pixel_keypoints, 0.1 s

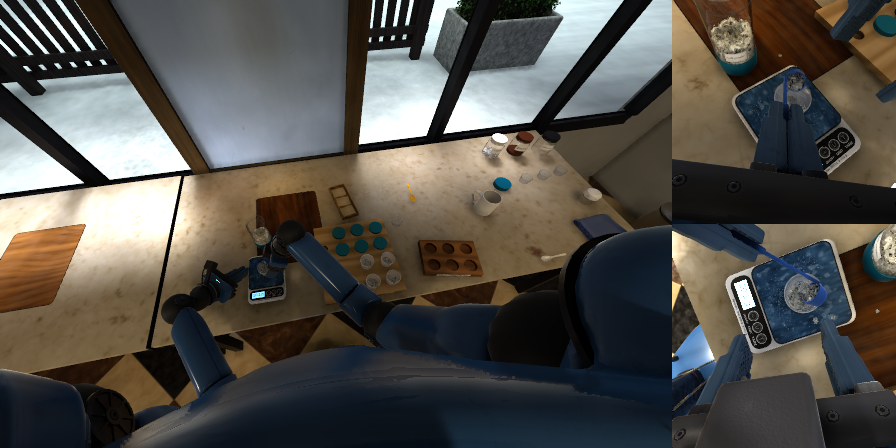R -214 135 820, -42 49 76, -1 -84 54, 66. L -313 162 821, 39 -24 89, 84 49 -24, 6. Base. Head -10 57. Camera 922, 0 -54 -84

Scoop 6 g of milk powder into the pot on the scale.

L377608530408576515405573513 B500500500 E500500
